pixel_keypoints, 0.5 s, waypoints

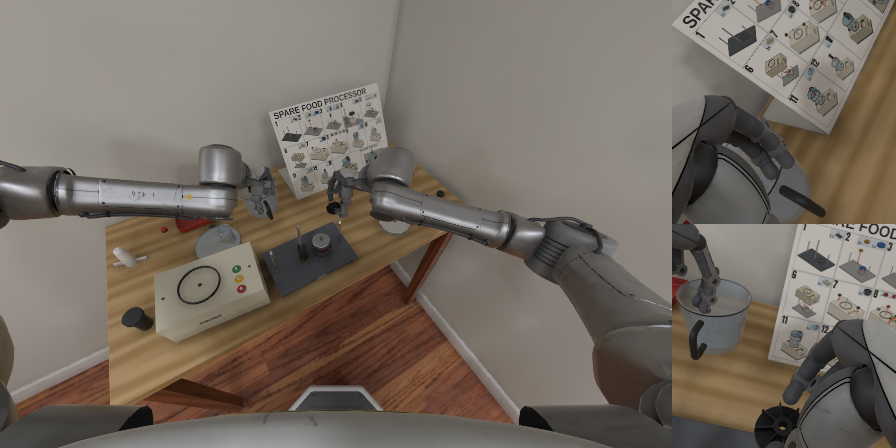R -7 -51 709, -36 68 64, -35 -74 58, 22, tips 15 23 122, 17 74 124, 7 49 68, -11 47 60. L -201 -68 732, -1 62 78, -10 78 -62, 58, tips 13 -14 134, 26 -88 136, 7 -88 136, -11 -43 71. Base. Head 0 52. Camera 685, 0 -62 -79

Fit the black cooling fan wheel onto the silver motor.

R498461512484514514481503502t500508498i501492497m500500500r500500500 L419413500425480497432448504t500500500i500500500r500499500 B500500500
